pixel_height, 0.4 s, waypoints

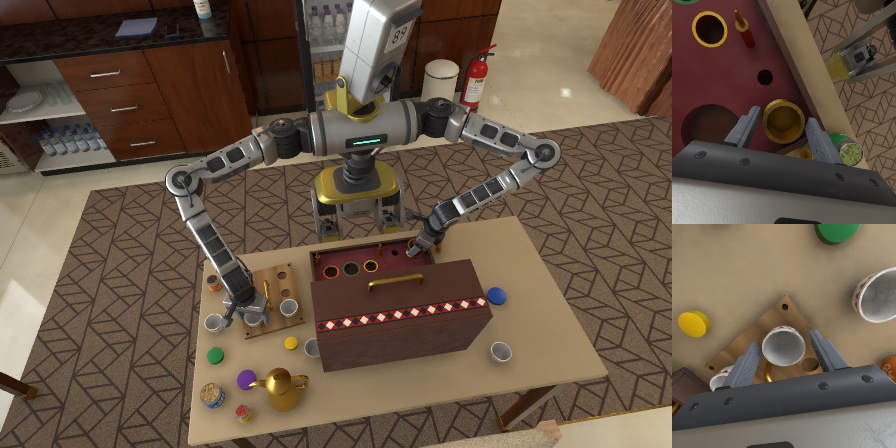R -298 1063 526, 1 100 0, -98 1 19, 69. L 216 1038 759, -29 94 18, 51 0 86, 64. Base. Camera 1105, -4 77 64, 100 5 0

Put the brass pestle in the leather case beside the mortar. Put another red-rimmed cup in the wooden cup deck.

R252315050 L416242078500501500500 B500500500
